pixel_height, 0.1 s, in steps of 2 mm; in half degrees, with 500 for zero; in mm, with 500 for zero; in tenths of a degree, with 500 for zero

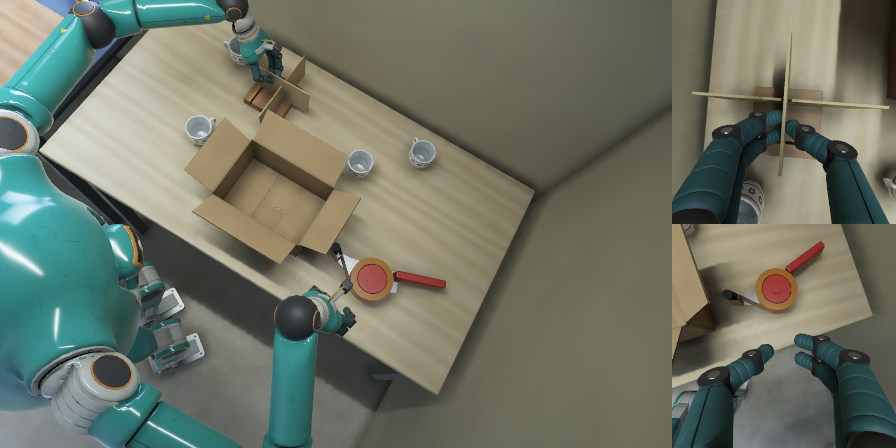R 108 1010 138, 36 91 19, 68 -12 -73, 22, tips 0 -20 146, 12 19 146, -12 19 146. L -50 1124 764, 37 92 -14, -48 6 -88, 0, tips 0 9 145, 12 -9 146, -12 -8 146. Base. Camera 1991, 10 95 30, 99 -11 0

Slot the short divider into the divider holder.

R335307490500500500501t500500500i500500500m500500500 L271074437500495501506t500504499i500496499m500496499 B500500500
